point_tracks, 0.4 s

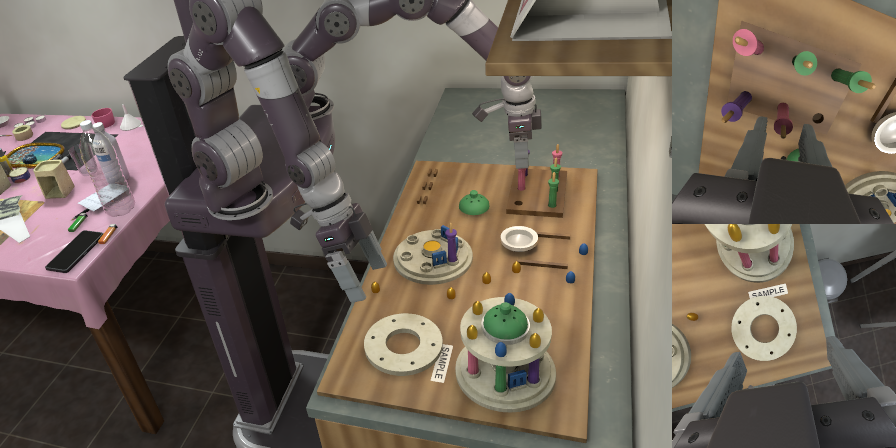R 54 93 1139, 43 85 30, -39 48 -79, 94. L 434 -155 1531, 21 80 56, -20 60 -78, 39. Base. Camera 944, -14 -80 -58
0: (336.3, 217.5, 1.103)
1: (377.3, 259.5, 1.184)
2: (353.8, 295.0, 1.094)
10: (518.4, 110.4, 1.464)
11: (521.1, 163.2, 1.508)
12: (520.6, 150.1, 1.554)
base: (0.000, 0.000, 0.000)

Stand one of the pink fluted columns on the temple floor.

10: (517.7, 119.0, 1.477)
11: (520.8, 171.1, 1.521)
12: (520.1, 158.0, 1.567)
